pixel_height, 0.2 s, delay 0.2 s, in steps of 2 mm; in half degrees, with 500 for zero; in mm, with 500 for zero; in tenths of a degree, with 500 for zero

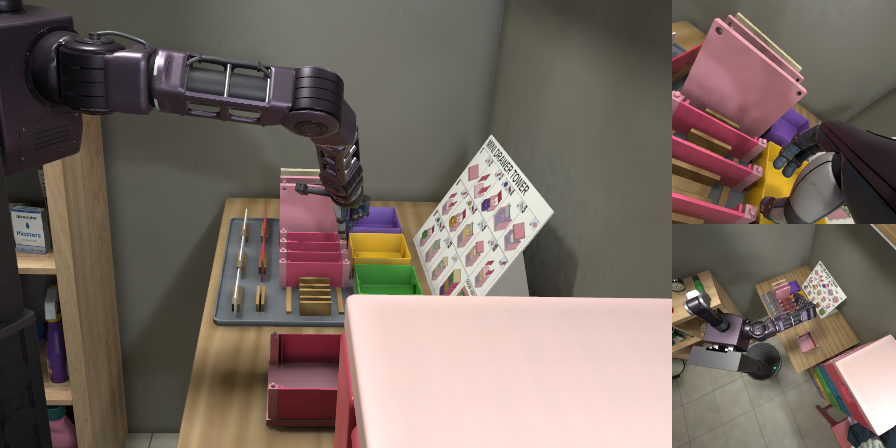R 50 634 1358, 3 99 11, 25 -12 96, 27, tips 13 19 104, 20 59 105, 6 59 105, -8 34 55, -18 33 50. Base. Camera 1525, 2 42 91, 100 -5 0

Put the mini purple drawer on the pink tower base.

R344227446500499500500t500499500i501500500m500500500r500500500l500500500 B587464486
